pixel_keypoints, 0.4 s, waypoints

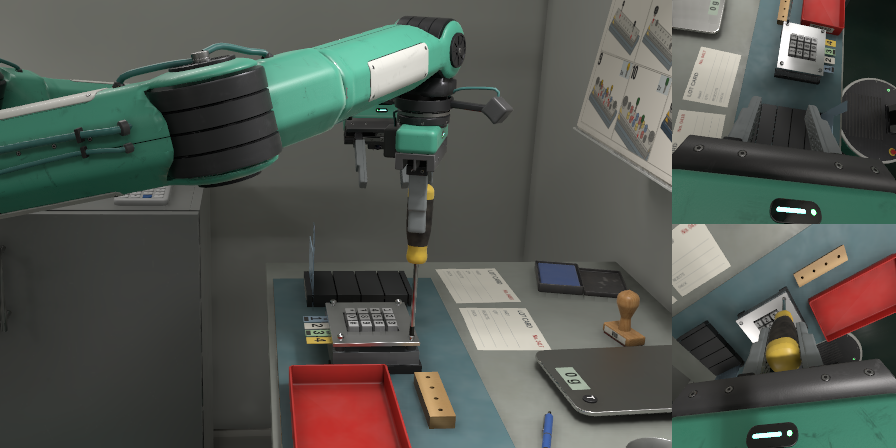R 103 -7 1137, -1 96 29, -24 28 -93, 29. L 72 -68 1388, 4 90 -44, -100 0 -9, 52. Base. Camera 559, 3 -95 -31

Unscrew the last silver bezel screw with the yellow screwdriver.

R587338498586475494579487503 L542331500523431500570431500 B500500500
